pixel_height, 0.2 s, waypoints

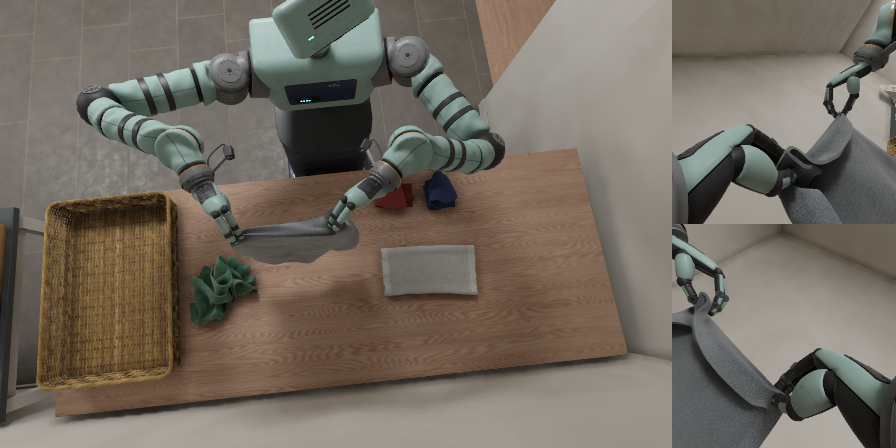R -202 704 122, 38 65 -66, 33 -76 -56, 3, tips 12 36 102, 16 51 106, 3 52 106. L -9 701 142, -52 64 -57, 44 77 47, 2, tips 13 -36 102, 17 -51 105, 3 -50 106. Base. Camera 1186, -1 98 20, 100 1 0

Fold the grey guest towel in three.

R237233482500500500497t503513495i500486494m500491496 L335222486500500500498t502486494i500513495m500507497 B500500500
